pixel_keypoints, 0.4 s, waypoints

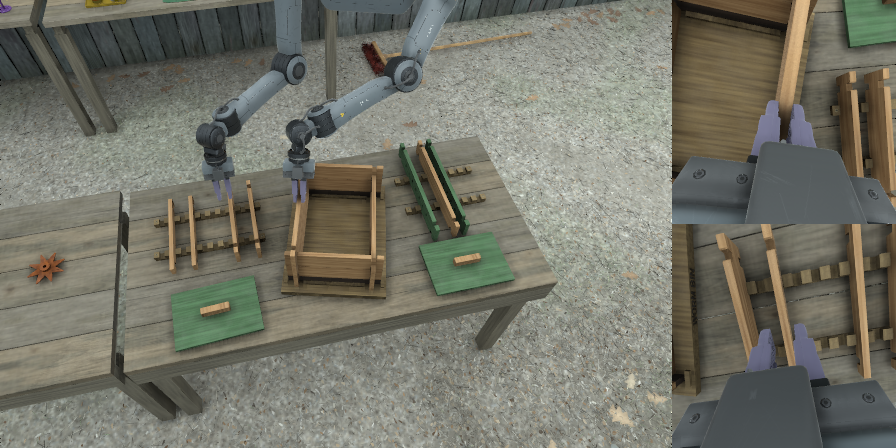R -366 -97 1543, 6 81 58, -98 16 -12, 24. L -116 -84 1491, -2 91 42, -100 -4 3, 14. Base. Camera 1390, 0 -57 -82

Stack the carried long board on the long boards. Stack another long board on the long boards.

R381406501 L462405500456459500470460500 B500500500
